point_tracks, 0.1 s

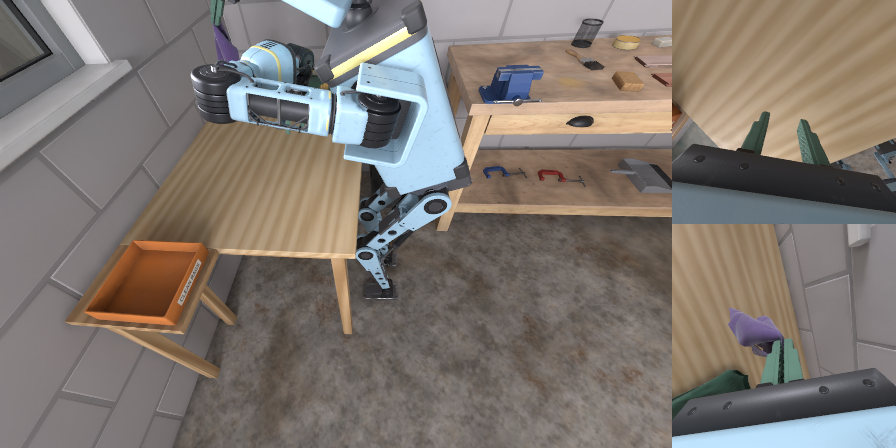R -382 -648 888, -43 60 68, -90 -36 -25, 4. L -137 -318 938, -14 72 68, 86 -25 45, 40. Base. Camera 1481, -8 -63 -77
0: (220.4, -26.9, 0.807)
1: (218.4, 20.6, 0.891)
2: (211.0, 16.6, 0.885)
10: (295.7, 90.9, 0.856)
11: (302.1, 127.2, 0.951)
12: (285.6, 129.0, 0.925)
base: (0.000, 0.000, 0.000)

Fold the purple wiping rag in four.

0: (220.4, -26.9, 0.807)
1: (218.8, 20.8, 0.891)
2: (210.6, 16.4, 0.885)
